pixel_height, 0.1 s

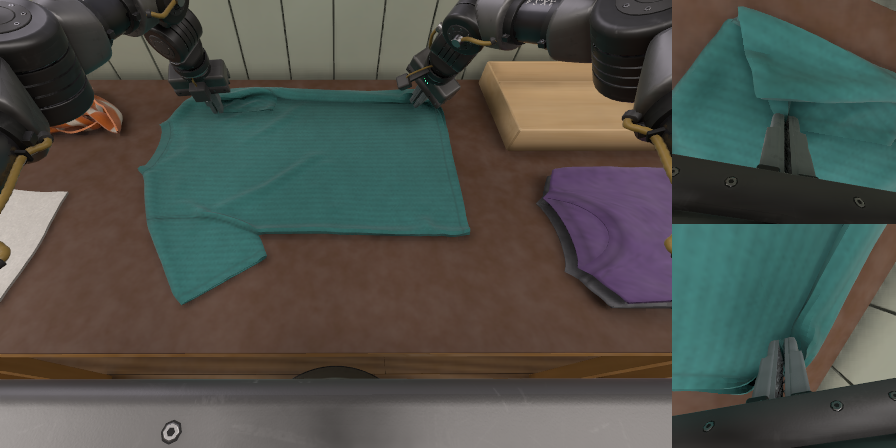R 197 475 664, -10 88 46, -60 -42 68, 4. L -283 474 636, -1 95 30, 100 -2 10, 3. Base. Head 0 57. Camera 501, 0 84 54, 100 0 0

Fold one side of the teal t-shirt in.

R416099027500500500496 L215109035497492497497 B500500500
